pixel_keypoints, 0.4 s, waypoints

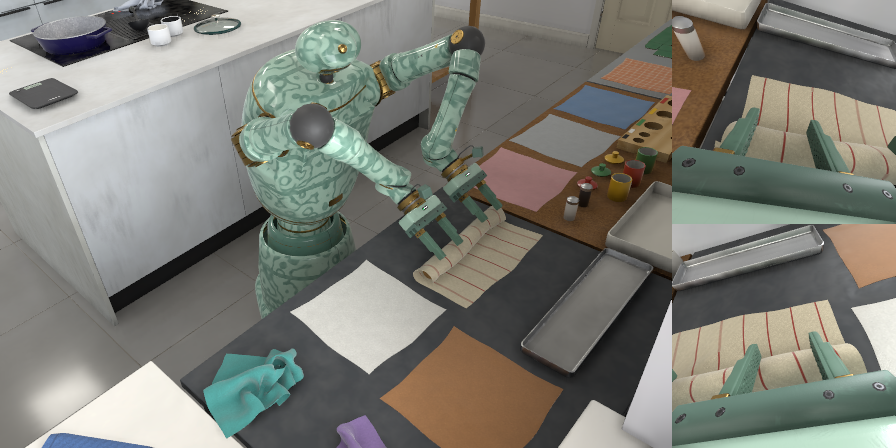R 268 55 1394, 62 77 -13, -69 46 -56, 60. L 392 -34 1500, 63 77 -13, -68 46 -56, 60. Base. Camera 1734, -6 -80 -60

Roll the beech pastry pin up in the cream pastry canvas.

R572470509614516509593539509 L614421508635486507654463509 B500500500
